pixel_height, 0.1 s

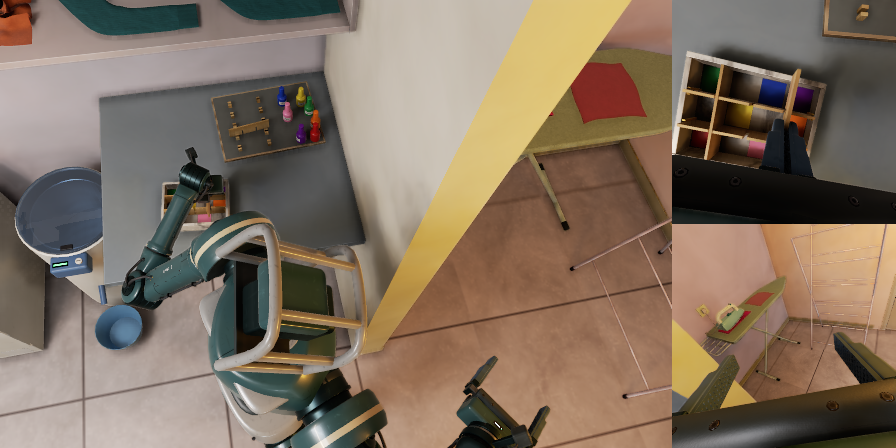R 387 949 123, 65 33 68, 71 5 -71, 110. L -284 1340 710, -3 95 31, 100 0 10, 3. Base. Camera 1433, 6 91 42, 100 -6 0

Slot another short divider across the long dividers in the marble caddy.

R516387485 L206192090500500500497 B500500500
